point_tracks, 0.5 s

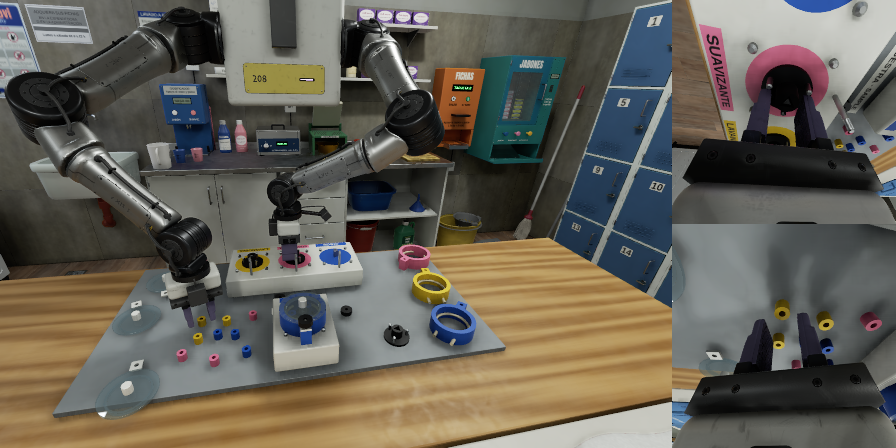R -285 190 655, -2 91 42, 86 -20 47, 31. L -123 74 824, -2 91 42, 18 42 -89, 30. Base. Camera 504, 2 -91 -42
0: (189.2, 264.6, 0.605)
1: (186.2, 317.4, 0.643)
2: (212.0, 309.2, 0.667)
10: (286.4, 208.8, 0.774)
11: (288.9, 255.6, 0.802)
12: (288.0, 246.3, 0.846)
base: (0.000, 0.000, 0.000)

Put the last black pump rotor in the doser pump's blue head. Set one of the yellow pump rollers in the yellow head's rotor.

0: (189.1, 264.7, 0.604)
1: (186.1, 317.5, 0.643)
2: (211.9, 309.3, 0.667)
10: (294.5, 192.5, 0.732)
11: (297.8, 242.4, 0.760)
12: (294.5, 233.5, 0.804)
